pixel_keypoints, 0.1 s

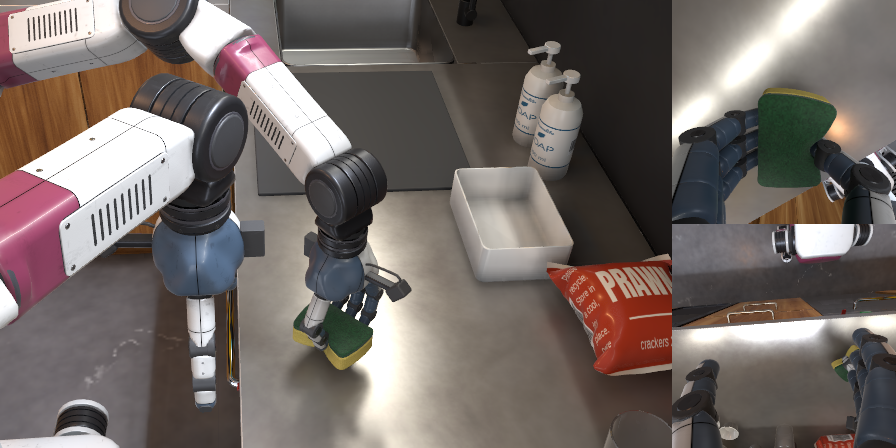R -125 103 776, -5 76 64, -11 -64 76, 126, tips 0 -75 145, 23 74 147, 0 74 147, -23 74 147. L 0 135 1067, -5 76 65, -62 49 -62, 39, tips 0 30 145, 23 -26 147, 0 -26 147, -23 -26 146. Camera 846, 4 -76 -65

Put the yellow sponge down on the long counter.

R362518500 L516591486500703492520674483t500492498i500504499m500504499r500503500
